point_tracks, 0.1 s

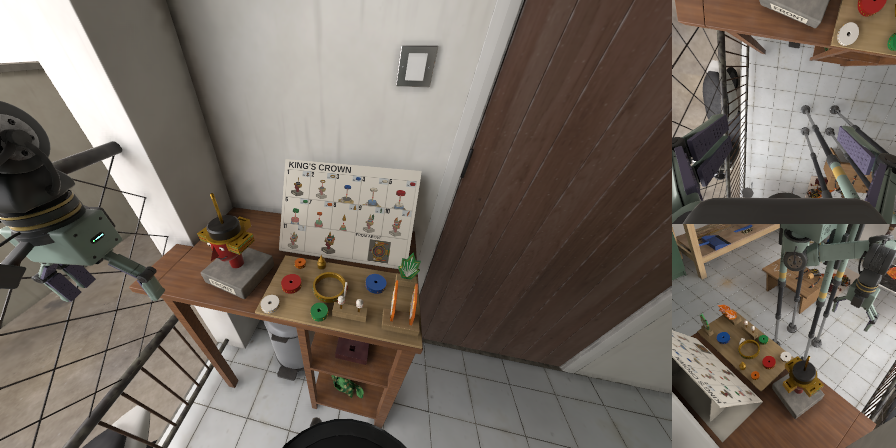R -346 110 379, 0 79 61, 100 5 -7, 120. Camera 567, 0 -79 -61
0: (66.5, 235.1, 0.305)
1: (78.2, 288.9, 0.384)
2: (160.2, 295.0, 0.375)

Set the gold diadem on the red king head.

0: (73.5, 234.8, 0.309)
1: (83.6, 288.2, 0.387)
2: (165.0, 294.2, 0.378)
